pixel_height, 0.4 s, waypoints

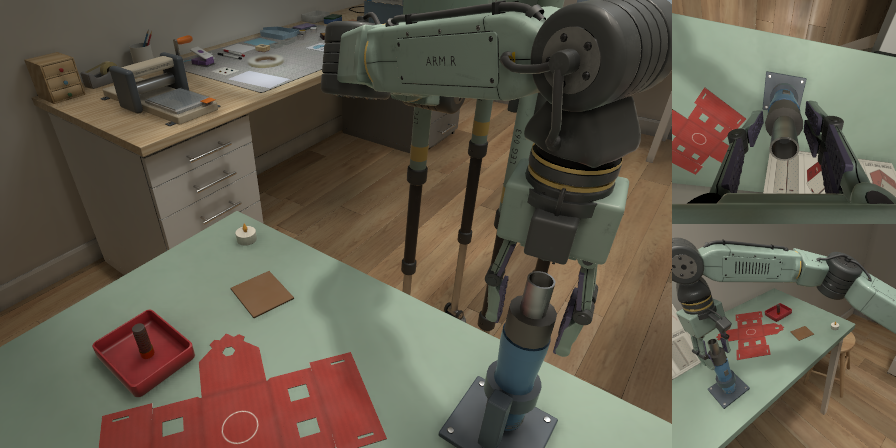R 177 340 333, 0 100 0, 87 0 -50, 53. Base. Camera 516, -2 57 82, 100 3 0

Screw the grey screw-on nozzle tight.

R531313176500397500500 B500500500
